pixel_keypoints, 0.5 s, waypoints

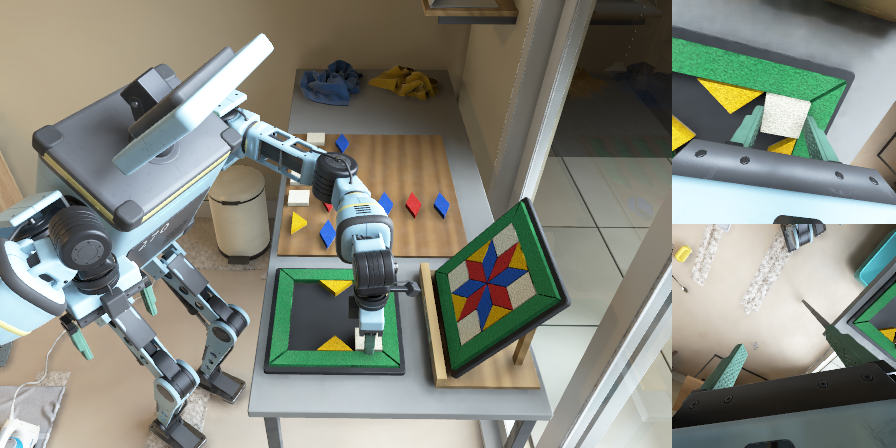R -360 174 909, 0 74 67, 67 -50 55, 110. L 70 239 1164, 0 74 67, -2 67 -74, 56. Base. Camera 988, 0 -74 -67

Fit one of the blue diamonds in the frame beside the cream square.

L534607496532689491531636501 B500500500
